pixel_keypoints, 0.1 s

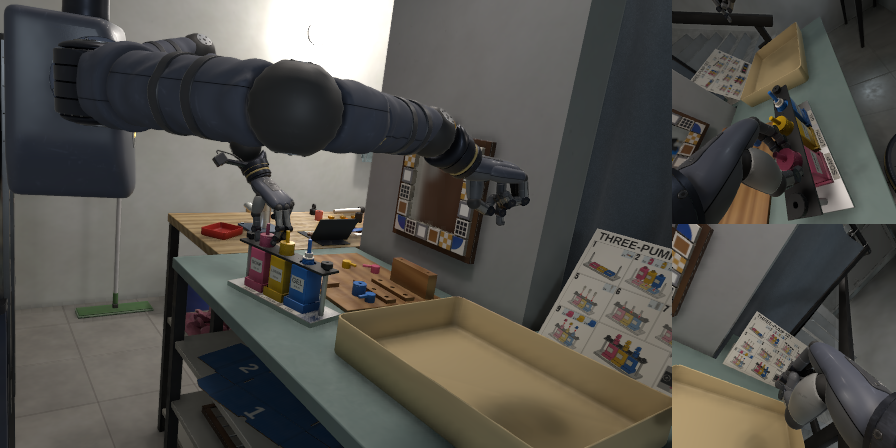R 276 -8 911, 27 88 39, 88 -39 28, 0, tips 21 44 80, 18 47 124, 6 44 75, -10 40 66, -22 39 60. L -155 31 1245, -12 97 22, -84 -22 50, 25, tips 26 -26 124, 23 -68 125, 5 -63 123, -10 -43 56, -22 -42 51. Base. Camera 456, 12 -97 -22

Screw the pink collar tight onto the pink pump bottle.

R651392499t500500500i500501501m500500500r500500500l500499500 L436441498423513499440522496t499504500i500496500m500495501r500500500l500500500 B500500500
